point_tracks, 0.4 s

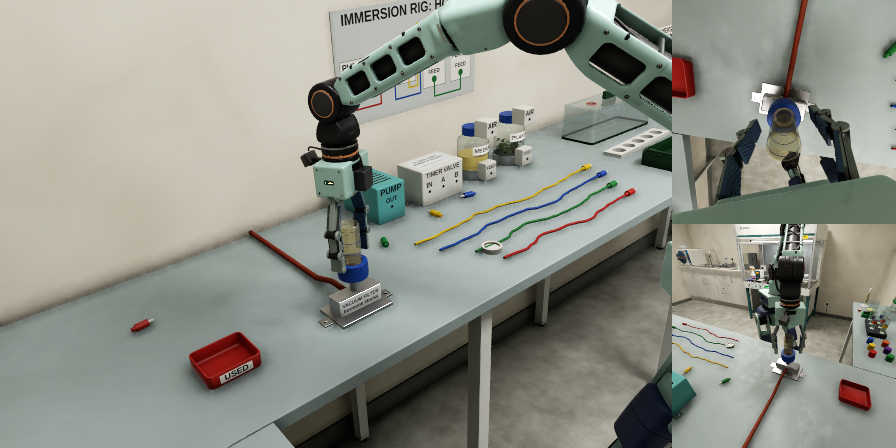R 27 49 1016, 10 90 42, 48 -41 77, 84. Base. Camera 607, -10 -90 -43
0: (343.2, 189.3, 0.966)
1: (336.1, 263.1, 0.976)
2: (362.0, 237.4, 1.057)
base: (0.000, 0.000, 0.000)

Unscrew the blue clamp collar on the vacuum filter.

0: (345.0, 198.9, 0.974)
1: (336.1, 271.6, 0.986)
2: (364.3, 245.8, 1.064)
